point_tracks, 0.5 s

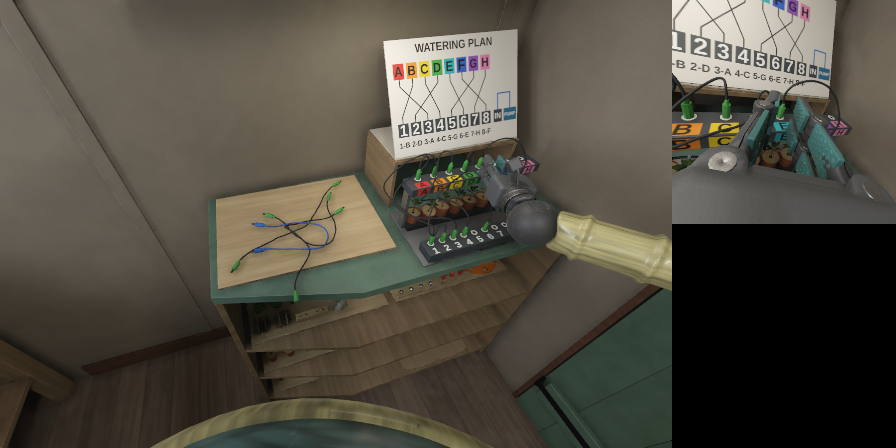R 394 -143 758, 8 -61 79, 100 8 -4, 21. Base. Camera 1520, 0 -72 -70
0: (509.7, 191.5, 0.663)
1: (483.4, 165.6, 0.758)
2: (499.9, 166.7, 0.757)
base: (0.000, 0.000, 0.000)

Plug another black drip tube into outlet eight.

0: (505.8, 188.8, 0.559)
1: (472.5, 172.8, 0.671)
2: (490.9, 175.1, 0.669)
base: (0.000, 0.000, 0.001)
